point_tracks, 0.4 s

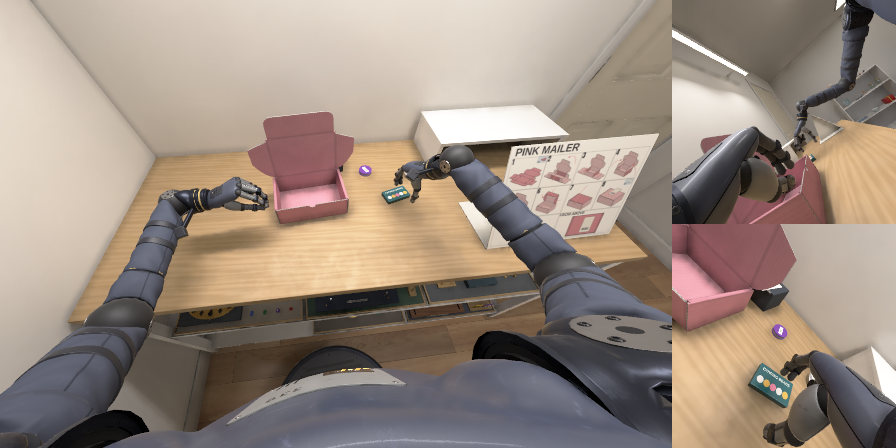R 231 -112 744, 0 58 82, -38 -76 54, 70, tips 15 4 124, 23 89 125, 6 90 126, -10 40 66, -21 39 60. L -211 -54 643, 77 24 59, -61 55 57, 5, tips 15 -36 125, 23 -57 125, 6 -57 126, -10 -40 66, -21 -39 60. Base. Head -10 55. Camera 1412, 0 -58 -82
0: (415.3, 160.1, 0.646)
1: (412.3, 198.8, 0.720)
2: (397.6, 180.4, 0.768)
3: (0.015, 0.004, 0.124)
4: (0.023, 0.089, 0.125)
5: (0.006, 0.090, 0.126)
6: (-0.010, 0.040, 0.066)
7: (-0.021, 0.039, 0.060)
10: (216.1, 190.6, 0.573)
11: (259.6, 206.7, 0.651)
12: (263.3, 201.4, 0.636)
13: (0.015, -0.036, 0.125)
14: (0.023, -0.057, 0.125)
15: (0.006, -0.057, 0.126)
16: (-0.010, -0.040, 0.066)
17: (-0.021, -0.039, 0.060)
base: (0.000, 0.000, 0.000)
head: (-0.176, 0.951)

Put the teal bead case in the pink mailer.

0: (415.6, 160.3, 0.644)
1: (412.5, 198.9, 0.718)
2: (397.7, 180.5, 0.766)
10: (215.8, 190.9, 0.571)
11: (259.4, 206.9, 0.649)
12: (263.1, 201.6, 0.634)
13: (0.015, -0.037, 0.124)
14: (0.024, -0.057, 0.126)
15: (0.006, -0.057, 0.125)
base: (0.027, 0.000, 0.014)
